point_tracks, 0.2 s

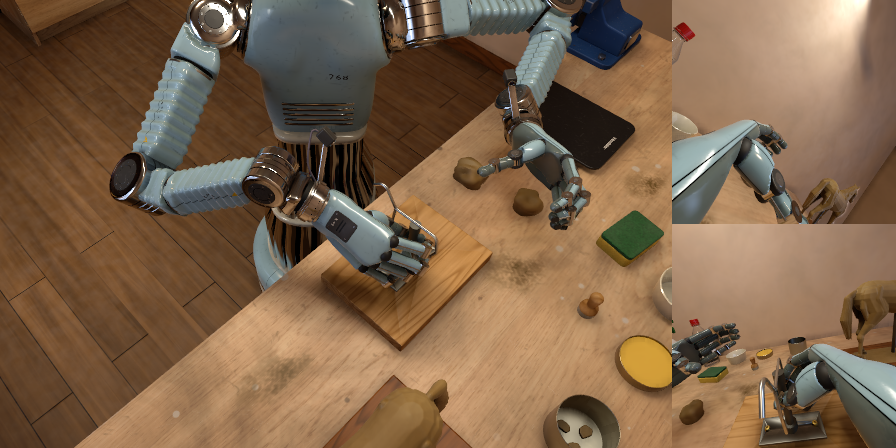R 121 24 854, 62 -1 79, 59 66 -46, 5, tips 16 78 126, 24 97 127, 7 103 127, -11 96 122, -28 99 106. L 277 -53 809, -80 50 -34, -58 -48 65, 108, tips 16 -23 126, 25 -155 127, 7 -155 127, -11 -156 122, -28 -156 103. Camera 814, 0 -57 -82
0: (368.2, 240.8, 0.759)
1: (406.1, 232.6, 0.859)
2: (416.7, 243.5, 0.848)
3: (0.016, 0.078, 0.126)
4: (0.024, 0.097, 0.127)
5: (0.007, 0.103, 0.127)
6: (-0.011, 0.096, 0.122)
7: (-0.028, 0.099, 0.106)
10: (571.7, 151.8, 0.851)
11: (487.3, 169.9, 0.851)
12: (556.2, 207.6, 0.768)
13: (0.016, -0.023, 0.126)
14: (0.025, -0.155, 0.127)
15: (0.007, -0.155, 0.127)
16: (-0.011, -0.156, 0.122)
17: (-0.028, -0.156, 0.103)

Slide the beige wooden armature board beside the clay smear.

0: (351.9, 252.7, 0.747)
1: (394.1, 244.8, 0.845)
2: (402.2, 253.7, 0.836)
3: (0.017, 0.088, 0.122)
4: (0.023, 0.091, 0.125)
5: (0.007, 0.098, 0.126)
6: (-0.011, 0.096, 0.123)
10: (571.6, 151.9, 0.850)
11: (487.1, 170.1, 0.851)
12: (555.9, 207.8, 0.767)
